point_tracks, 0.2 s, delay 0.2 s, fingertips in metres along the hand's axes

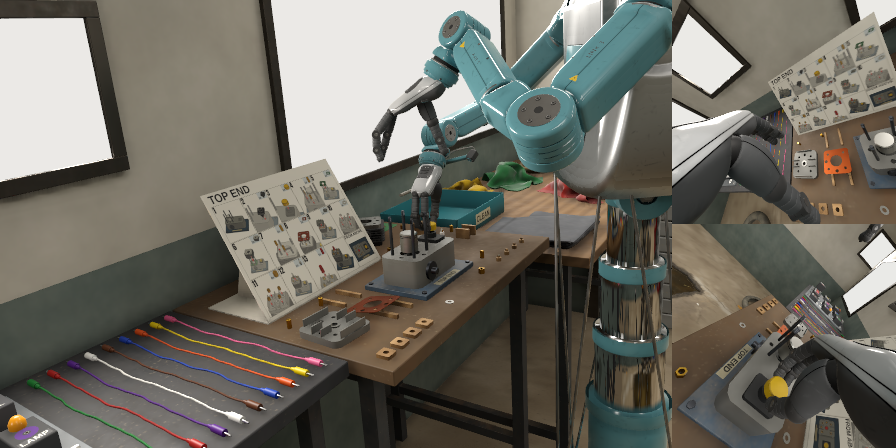R 220 -2 1372, 10 96 25, -61 26 -75, 24, tips 15 27 124, 24 66 125, 7 65 125. L 143 -137 1090, 11 96 26, 99 -6 -16, 96, tips 15 12 123, 21 -106 124, 4 -106 125. Base. Camera 498, -10 -96 -26
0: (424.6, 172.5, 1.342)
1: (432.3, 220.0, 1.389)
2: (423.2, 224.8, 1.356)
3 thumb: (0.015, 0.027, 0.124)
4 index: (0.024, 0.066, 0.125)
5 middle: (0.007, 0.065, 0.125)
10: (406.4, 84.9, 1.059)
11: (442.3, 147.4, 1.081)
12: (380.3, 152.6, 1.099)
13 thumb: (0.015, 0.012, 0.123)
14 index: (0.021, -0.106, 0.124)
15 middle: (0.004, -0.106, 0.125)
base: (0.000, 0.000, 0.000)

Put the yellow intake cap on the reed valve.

0: (425.8, 174.0, 1.344)
1: (431.8, 222.4, 1.384)
2: (425.8, 225.5, 1.362)
3 thumb: (0.016, 0.040, 0.120)
4 index: (0.023, 0.059, 0.123)
5 middle: (0.006, 0.061, 0.123)
10: (406.3, 84.7, 1.058)
11: (442.3, 147.3, 1.081)
12: (380.2, 152.5, 1.099)
